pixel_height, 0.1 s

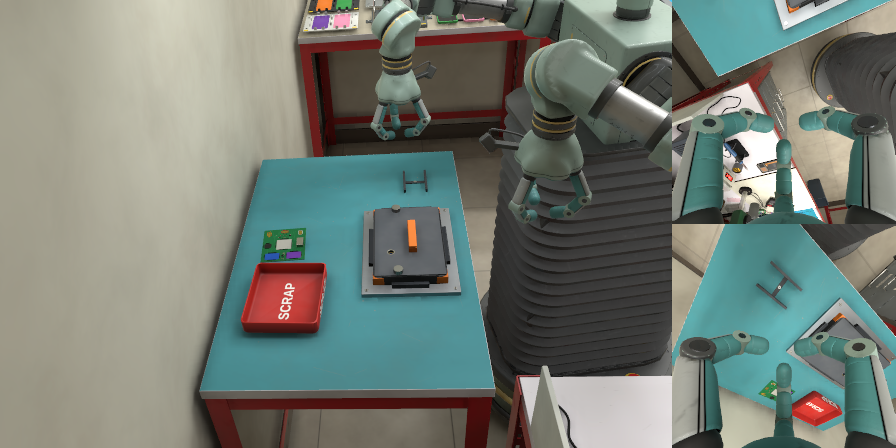R 77 670 1146, 0 100 0, 11 0 -99, 29, tips 0 -27 133, 18 10 133, -18 10 133. L 269 607 762, 0 100 0, -11 0 99, 30, tips 0 26 133, 18 -10 133, -18 -11 133. Base. Camera 825, -5 62 78, 100 9 0

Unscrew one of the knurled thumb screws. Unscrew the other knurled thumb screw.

R397134155500500500496t500504500i499499500m501499500 L538214218500500500495t500497500i499501500m502501500 B517528483
